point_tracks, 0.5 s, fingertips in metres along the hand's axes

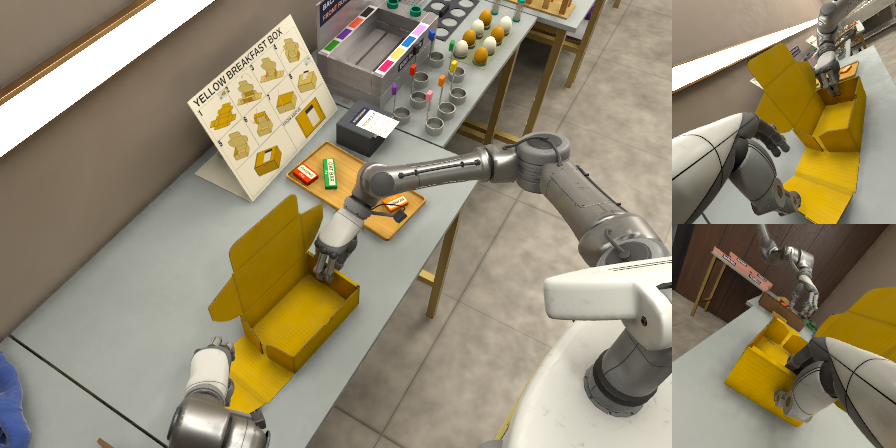R -9 110 1339, -18 76 63, -64 40 -66, 4, tips 18 45 131, 26 65 136, 7 66 136, -11 46 60. L -202 283 1106, -1 41 91, 13 91 -40, 59, tips 12 -13 134, 26 -87 135, 7 -89 135, -11 -43 71. Base. Camera 1969, 0 -62 -78
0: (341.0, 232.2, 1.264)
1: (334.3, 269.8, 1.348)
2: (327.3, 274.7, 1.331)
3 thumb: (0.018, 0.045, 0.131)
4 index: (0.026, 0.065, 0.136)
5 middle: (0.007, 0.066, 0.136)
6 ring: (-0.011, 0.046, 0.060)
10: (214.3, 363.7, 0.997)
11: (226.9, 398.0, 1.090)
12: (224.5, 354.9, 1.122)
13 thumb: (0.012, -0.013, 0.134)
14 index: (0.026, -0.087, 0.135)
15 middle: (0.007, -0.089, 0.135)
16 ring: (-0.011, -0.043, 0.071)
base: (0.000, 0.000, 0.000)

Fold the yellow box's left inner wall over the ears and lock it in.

0: (340.8, 234.6, 1.271)
1: (334.6, 272.5, 1.353)
2: (328.9, 276.5, 1.340)
3 thumb: (0.020, 0.054, 0.128)
4 index: (0.024, 0.056, 0.132)
5 middle: (0.007, 0.056, 0.132)
6 ring: (-0.011, 0.046, 0.061)
10: (195.0, 385.1, 0.995)
11: (221.8, 415.4, 1.088)
12: (208.2, 377.8, 1.119)
13 thumb: (0.012, -0.016, 0.134)
14 index: (0.026, -0.086, 0.135)
15 middle: (0.007, -0.086, 0.135)
16 ring: (-0.012, -0.043, 0.071)
